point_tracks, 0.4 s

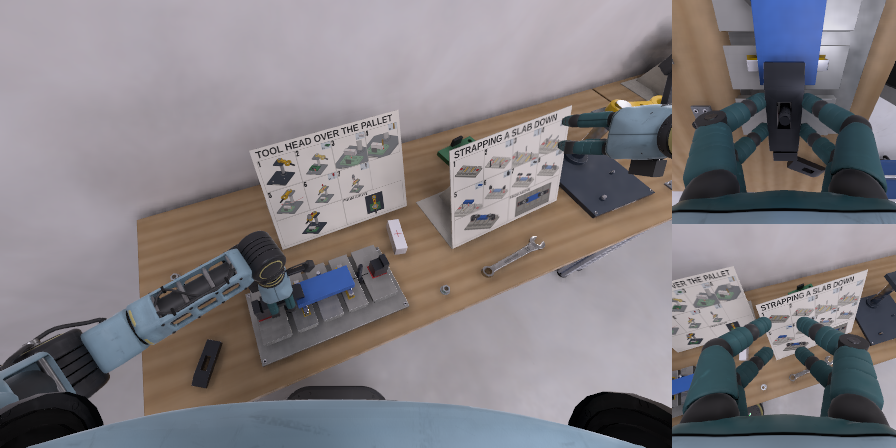R 389 -145 470, -7 -29 95, 100 -7 5, 24, tips 19 -20 131, 19 20 131, -19 20 131, -19 -20 131. L -132 174 711, 0 53 85, 36 79 -50, 29, tips 19 23 130, 19 -23 131, -19 -22 131, -19 23 131. Base. Head 0 57. Camera 1587, 0 -54 -84
0: (666.3, 131.6, 0.356)
1: (567.2, 132.3, 0.469)
2: (593.8, 130.7, 0.471)
3: (0.019, -0.020, 0.131)
4: (0.019, 0.020, 0.131)
5: (-0.019, 0.020, 0.131)
6: (-0.019, -0.020, 0.131)
10: (270.7, 276.5, 0.609)
11: (282.6, 305.1, 0.698)
12: (277.1, 286.3, 0.723)
13: (0.019, 0.023, 0.130)
14: (0.019, -0.023, 0.131)
15: (-0.019, -0.022, 0.131)
16: (-0.019, 0.023, 0.131)
base: (0.000, 0.000, 0.000)
head: (-0.001, 0.999)

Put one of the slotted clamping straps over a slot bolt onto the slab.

0: (666.1, 131.7, 0.356)
1: (567.2, 132.3, 0.469)
2: (593.7, 130.6, 0.471)
6: (-0.019, -0.021, 0.131)
10: (270.7, 276.6, 0.609)
11: (283.3, 307.8, 0.695)
12: (276.4, 284.0, 0.726)
13: (0.019, 0.030, 0.131)
14: (0.019, -0.031, 0.131)
15: (-0.019, -0.031, 0.131)
16: (-0.019, 0.031, 0.131)
